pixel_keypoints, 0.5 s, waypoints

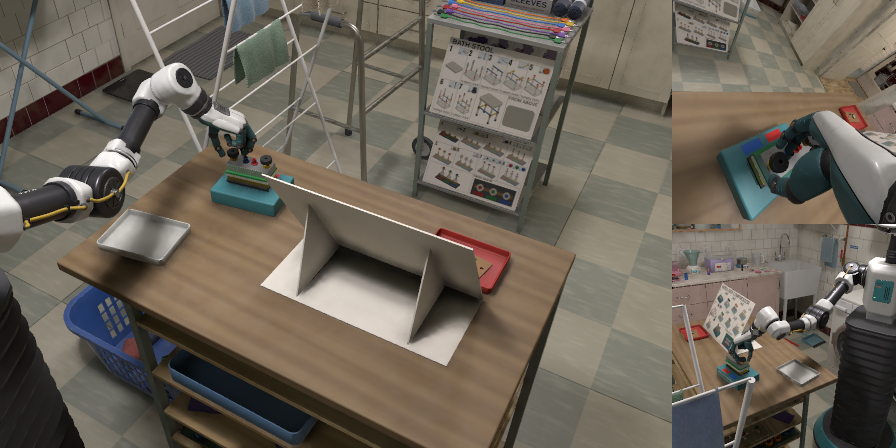R -243 -173 1535, 0 76 65, 98 -14 16, 35, tips 14 22 124, 24 71 125, 6 72 125, -10 39 64, -21 39 59. Base. Camera 993, -1 -76 -65

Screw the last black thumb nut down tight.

R379292477368365477403359480t501487500i500513500m500513500r500500502l500500501 B500500500
